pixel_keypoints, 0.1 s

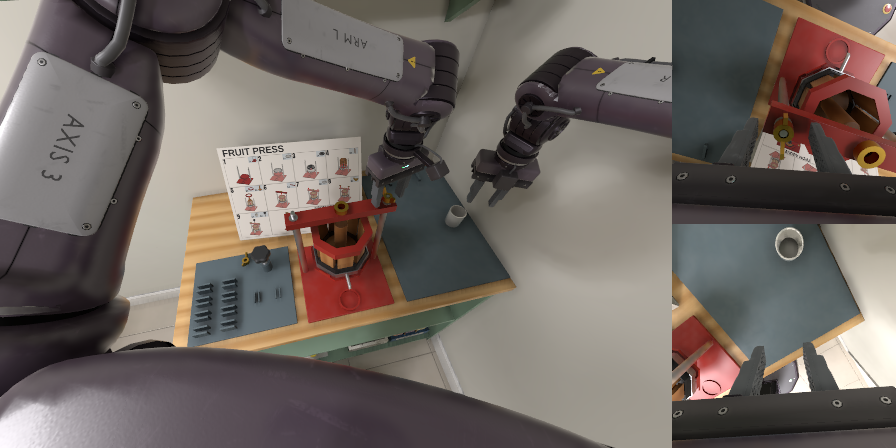R 350 -60 606, 0 58 82, 96 23 -16, 40. L 117 -63 567, -1 58 82, -88 38 -28, 54. Base. Head 11 54. Camera 729, 0 -58 -82

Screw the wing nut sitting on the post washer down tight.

R672403500631457500657465500 L562395474537469477565451479 B500500500
